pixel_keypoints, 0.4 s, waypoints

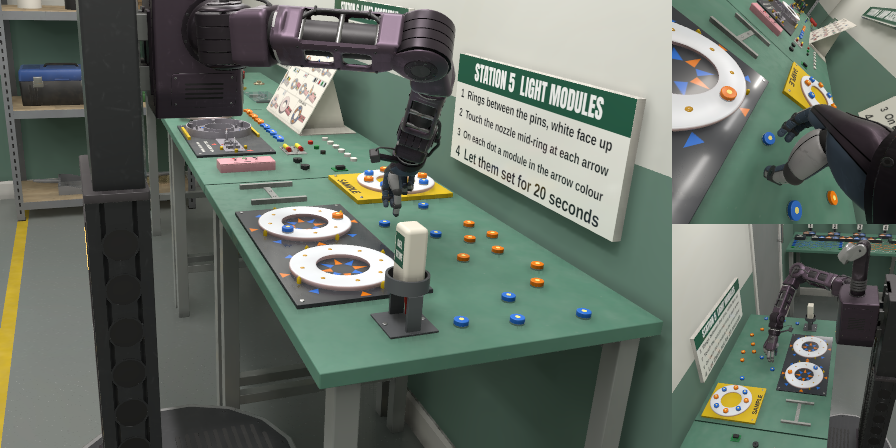R 116 -36 1494, -3 94 34, -16 -34 93, 43, tips 13 11 104, 20 66 105, 6 67 105, -8 34 56, -18 33 50. Base. Camera 1303, 4 -94 -34

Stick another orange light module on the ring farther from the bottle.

R633407479633501477622485482t500499500i500501500m500500500r500500500l500500500 B500500500
